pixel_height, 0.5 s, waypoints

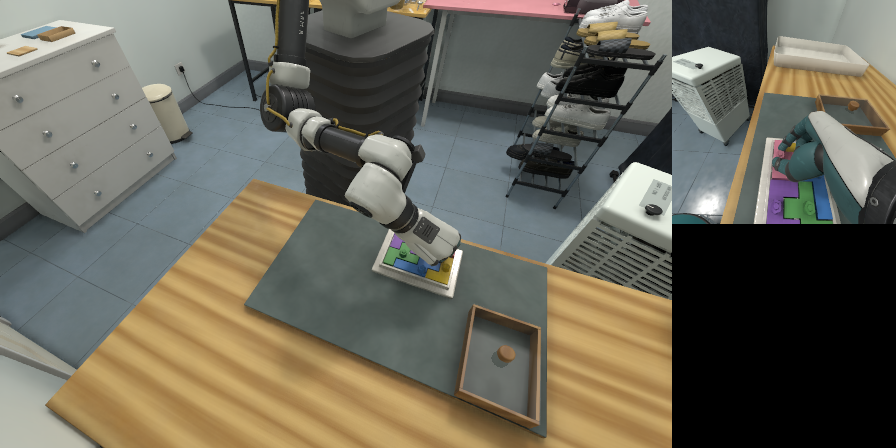R 196 512 383, 31 88 37, 76 0 -64, 2, tips 16 34 125, 16 60 126, 6 43 67, -10 41 60, -21 41 54. Base. Camera 569, -3 76 65, 100 4 0

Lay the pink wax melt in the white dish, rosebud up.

R439245050500500500498t500505499i501495499m500500500r500500500l500500500 B500500500
